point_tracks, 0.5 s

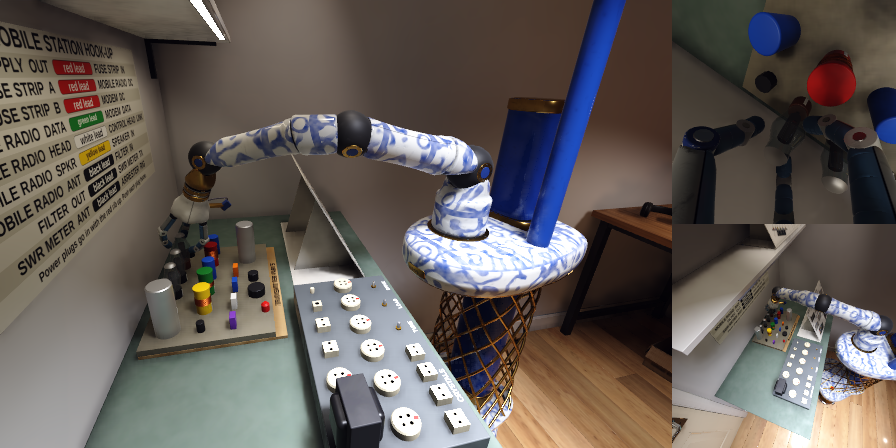R -398 45 866, -43 77 47, 19 59 -78, 47, tips 0 -32 147, 27 15 147, -27 15 147. Base. Camera 497, 3 -92 -40
0: (191.8, 203.7, 0.809)
1: (183.1, 232.6, 0.892)
2: (178.8, 249.0, 0.840)
3: (0.000, -0.032, 0.147)
4: (0.027, 0.015, 0.147)
5: (-0.027, 0.015, 0.147)
base: (0.000, 0.000, 0.000)

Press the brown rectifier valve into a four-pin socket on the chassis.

0: (193.3, 212.9, 0.820)
1: (184.5, 240.7, 0.902)
2: (180.4, 257.2, 0.851)
3: (0.000, -0.030, 0.147)
4: (0.026, 0.015, 0.147)
5: (-0.026, 0.015, 0.147)
